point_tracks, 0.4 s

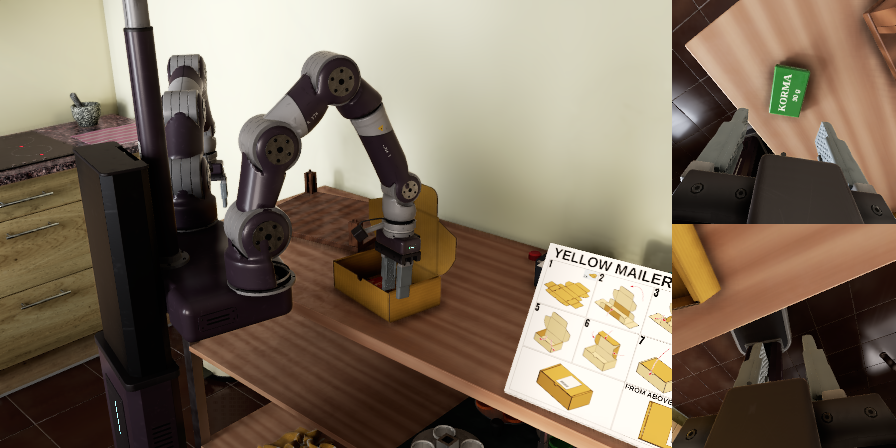R 125 134 1586, -2 94 33, 52 29 -80, 40. L -364 -60 2188, 4 94 35, 100 -6 4, 76. Base. Camera 845, -3 -93 -36
0: (397.4, 233.0, 1.546)
1: (386.4, 281.9, 1.610)
2: (403.1, 292.2, 1.562)
10: (204.8, 162.2, 2.146)
11: (225.6, 201.4, 2.189)
12: (192.3, 203.2, 2.186)
base: (0.000, 0.000, 0.000)

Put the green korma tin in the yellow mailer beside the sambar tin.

0: (397.8, 233.3, 1.546)
1: (386.7, 282.1, 1.610)
2: (403.5, 292.4, 1.562)
10: (203.7, 161.9, 2.149)
11: (224.1, 201.1, 2.194)
12: (190.8, 202.7, 2.189)
